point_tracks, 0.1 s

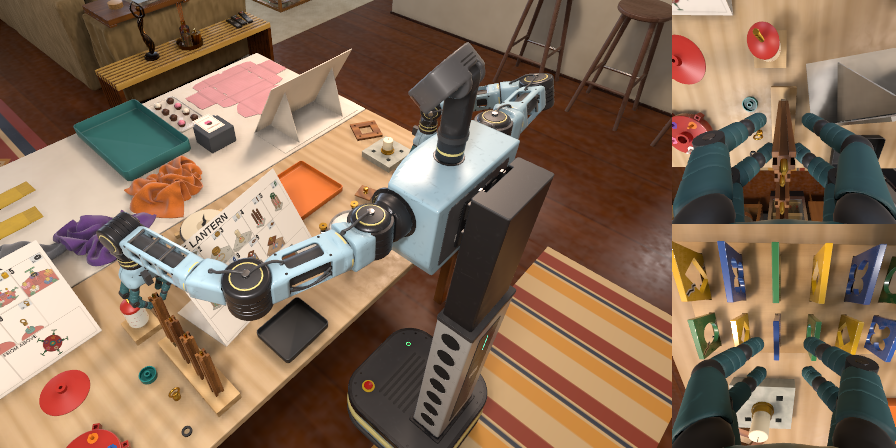R 300 -218 1652, 1 68 73, -67 54 -50, 40, tips 19 -28 131, 19 28 131, -19 28 131, -19 -28 131. L -437 171 1129, 1 69 72, 70 -52 49, 36, tips 19 26 131, 19 -26 131, -19 -16 130, -19 16 130. Base. Camera 1157, -1 -69 -72
0: (425.9, 132.0, 1.565)
1: (426.3, 156.3, 1.668)
2: (416.2, 164.6, 1.637)
3: (0.019, -0.028, 0.131)
4: (0.019, 0.028, 0.131)
5: (-0.019, 0.028, 0.131)
6: (-0.019, -0.028, 0.131)
10: (135.1, 263.2, 1.042)
11: (161.1, 288.0, 1.143)
12: (140.3, 302.0, 1.115)
13: (0.019, 0.026, 0.131)
14: (0.019, -0.026, 0.131)
15: (-0.019, -0.016, 0.130)
16: (-0.019, 0.016, 0.130)
base: (0.000, 0.000, 0.000)

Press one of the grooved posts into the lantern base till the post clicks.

0: (425.9, 131.9, 1.565)
1: (426.3, 156.3, 1.668)
2: (416.2, 164.5, 1.637)
4: (0.019, 0.029, 0.131)
5: (-0.019, 0.029, 0.131)
6: (-0.019, -0.029, 0.131)
10: (130.1, 246.7, 1.003)
11: (157.6, 274.0, 1.104)
12: (135.9, 288.1, 1.076)
15: (-0.019, 0.001, 0.123)
16: (-0.019, -0.001, 0.123)
